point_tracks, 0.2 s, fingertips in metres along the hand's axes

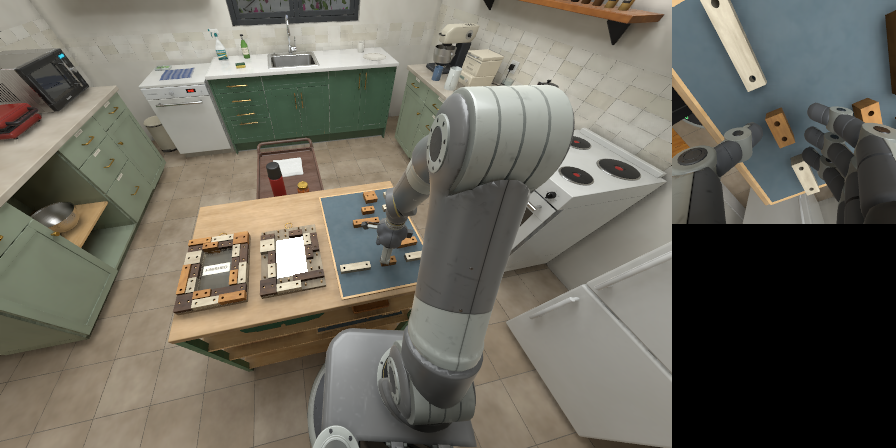R 188 101 850, 1 59 81, 27 -78 57, 50, tips 0 -38 176, 30 35 178, 0 35 178, -30 35 178. Base. Camera 815, 0 -63 -78
0: (390.3, 231.9, 0.753)
1: (383.1, 257.5, 0.830)
2: (385.7, 242.0, 0.870)
3 thumb: (0.000, -0.038, 0.176)
4 index: (0.030, 0.035, 0.178)
5 middle: (0.000, 0.035, 0.178)
6 ring: (-0.030, 0.035, 0.178)
base: (0.000, 0.000, 0.000)

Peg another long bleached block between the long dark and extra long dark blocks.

0: (406.0, 230.2, 0.759)
1: (398.4, 256.2, 0.835)
2: (398.1, 240.5, 0.876)
